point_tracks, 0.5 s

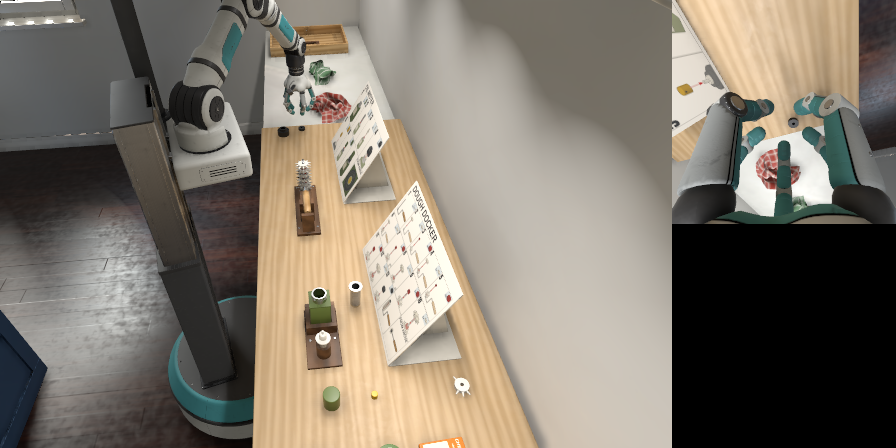R -149 -469 1867, 2 74 67, -40 -61 69, 50, tips 0 -33 147, 31 -10 146, 19 27 147, -19 27 147, -31 -10 146. Base. Camera 1059, -2 -74 -67
0: (296.0, 79.2, 1.787)
1: (301.2, 111.2, 1.843)
2: (295.2, 103.7, 1.891)
3: (0.000, -0.033, 0.147)
4: (0.031, -0.010, 0.146)
5: (0.019, 0.027, 0.147)
6: (-0.019, 0.027, 0.147)
7: (-0.031, -0.010, 0.146)
base: (0.000, 0.000, 0.000)

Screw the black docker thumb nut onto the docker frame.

0: (297.2, 85.2, 1.896)
1: (304.5, 114.4, 1.957)
2: (294.0, 108.7, 1.995)
